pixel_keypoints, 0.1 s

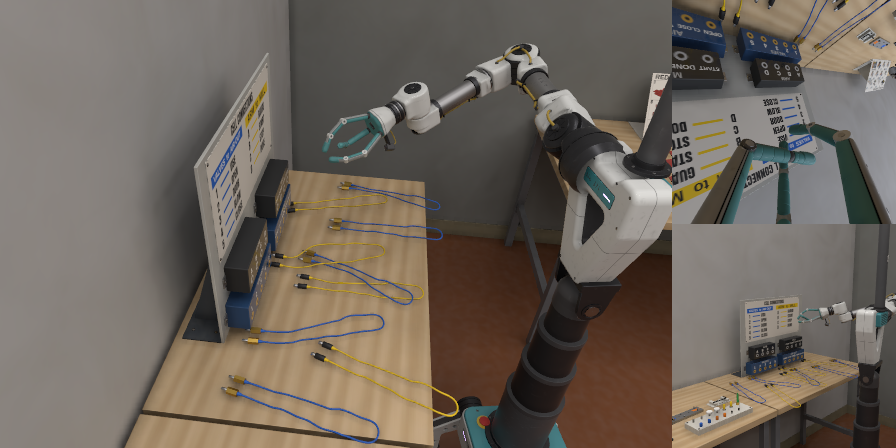R -18 -179 1344, -80 55 -25, 22 -11 -97, 35, tips 0 41 169, 14 7 200, -14 7 200. Base. Camera 1052, 3 -79 -61

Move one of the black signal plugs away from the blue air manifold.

R520373527482409542479398550t500500500i500500500m499500500 B500500500
